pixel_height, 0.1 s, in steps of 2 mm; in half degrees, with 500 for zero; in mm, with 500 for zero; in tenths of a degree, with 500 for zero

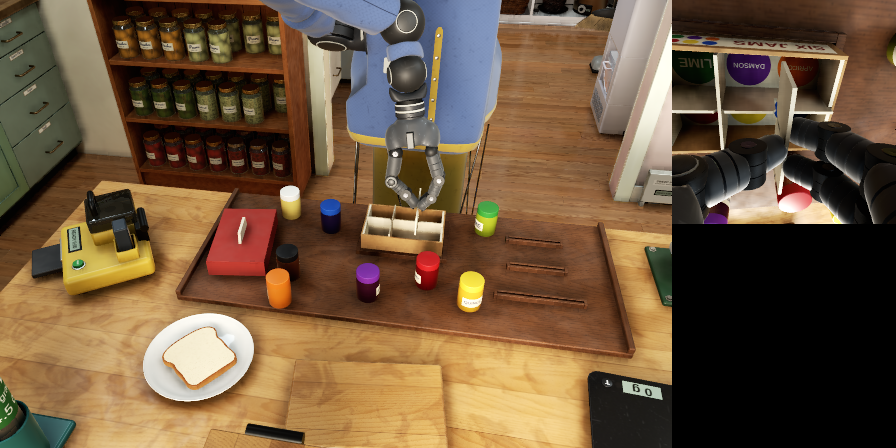R 152 728 994, 10 94 -33, 98 -16 -15, 0, tips 0 -9 174, 15 10 177, -15 10 177. Base. Camera 1714, -2 62 78, 100 3 0

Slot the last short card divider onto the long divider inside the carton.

R417202489t500512494i500488495m500488495 B500500500
